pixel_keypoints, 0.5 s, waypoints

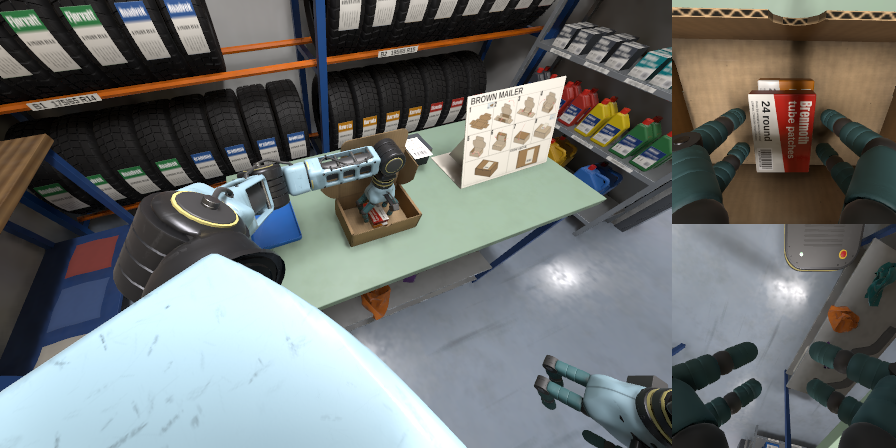R 366 293 357, 0 56 83, -71 -58 40, 39, tips 19 -28 112, 19 27 112, -19 27 112, -19 -28 112. L 129 -41 736, 0 57 82, -94 28 -19, 67, tips 18 41 130, 19 -42 131, -19 -42 131, -19 40 131. Base. Head 46 55. Camera 1490, 0 -57 -82

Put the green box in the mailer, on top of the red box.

R813789500t500500500i500500500m500501500r500499500 L546431456526479460553467464t500502500i500500500m500500500r500502500 B500500500
